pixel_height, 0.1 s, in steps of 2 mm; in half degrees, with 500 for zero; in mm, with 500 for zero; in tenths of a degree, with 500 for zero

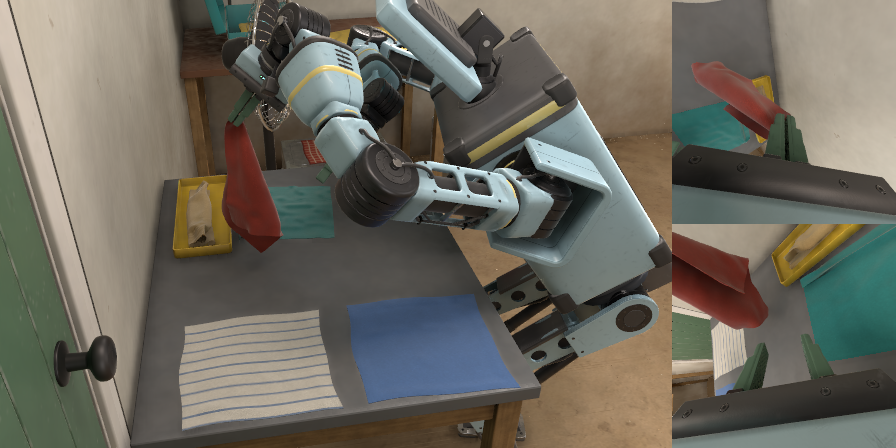R -41 645 1228, -63 67 -40, -4 48 88, 44. L -187 449 1092, -61 78 14, -76 -62 18, 2. Base. Camera 1554, -1 53 85, 100 2 0

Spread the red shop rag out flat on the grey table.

R323176454509496514500 L237112556507492500501 B500500500
